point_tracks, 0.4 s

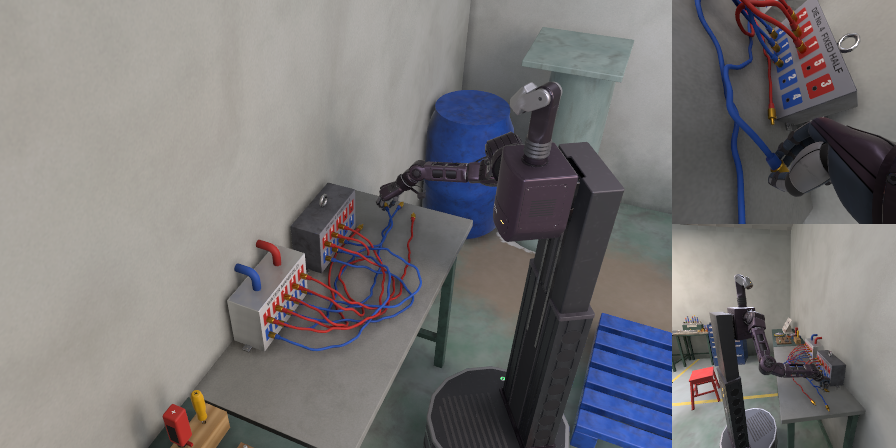R 187 -65 2403, -9 55 83, -96 17 -22, 13, tips 12 25 105, 19 50 105, 4 50 105, -8 35 47, -18 35 43. Base. Camera 1508, -3 -78 -62
0: (390.7, 186.2, 2.304)
1: (389.5, 204.9, 2.407)
2: (381.2, 206.3, 2.399)
3: (0.012, 0.025, 0.105)
4: (0.019, 0.050, 0.105)
5: (0.004, 0.050, 0.105)
6: (-0.008, 0.035, 0.047)
7: (-0.018, 0.035, 0.043)
base: (0.000, 0.000, 0.000)

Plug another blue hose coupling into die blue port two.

0: (386.4, 195.3, 2.268)
1: (380.9, 214.8, 2.368)
2: (376.5, 216.7, 2.359)
3: (0.012, 0.040, 0.100)
4: (0.019, 0.044, 0.103)
5: (0.005, 0.042, 0.101)
6: (-0.009, 0.036, 0.047)
7: (-0.018, 0.035, 0.044)
